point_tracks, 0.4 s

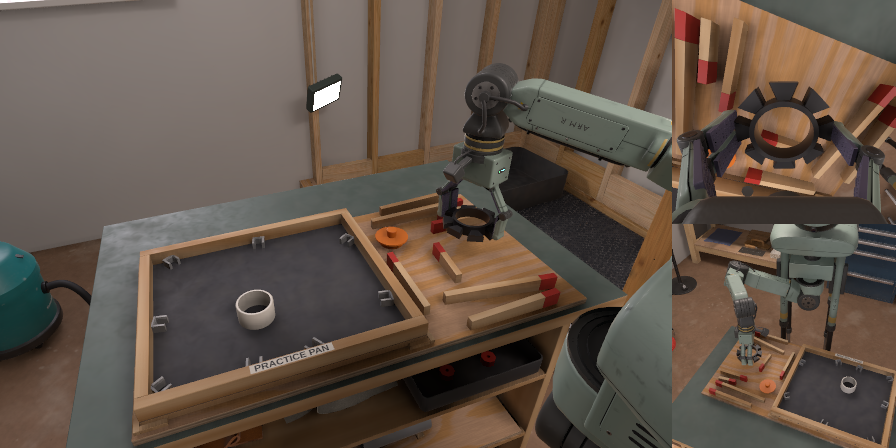R 253 -5 826, 4 84 55, 61 42 -68, 103. Base. Camera 545, -3 -84 -55
0: (479.5, 161.7, 0.760)
1: (445.0, 207.5, 0.868)
2: (498.6, 234.6, 0.785)
base: (0.000, 0.000, 0.000)

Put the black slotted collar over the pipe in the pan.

0: (436.3, 169.8, 0.729)
1: (408.5, 216.9, 0.834)
2: (454.9, 244.5, 0.755)
